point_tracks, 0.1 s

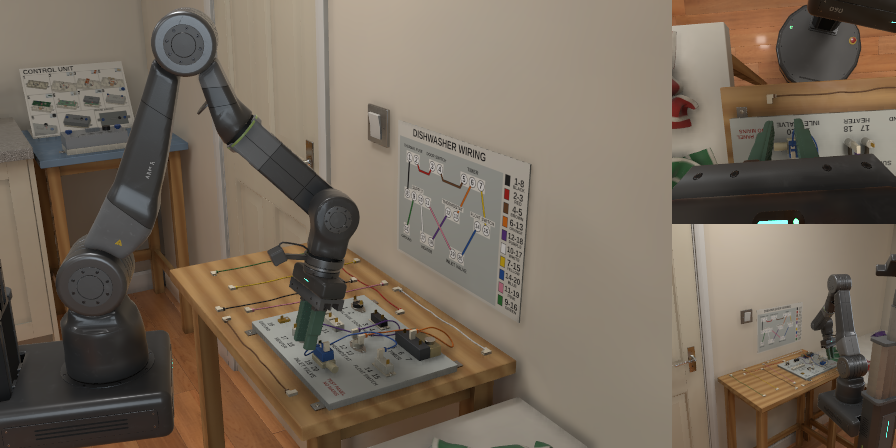R -53 198 1341, -22 95 20, -49 -29 82, 26. Base. Camera 723, -1 -94 -34
0: (319.6, 272.0, 1.316)
1: (310.8, 342.9, 1.322)
2: (298.7, 332.0, 1.359)
base: (0.000, 0.000, 0.000)

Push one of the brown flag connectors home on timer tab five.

0: (322.6, 277.0, 1.305)
1: (304.8, 346.1, 1.315)
2: (300.2, 333.7, 1.357)
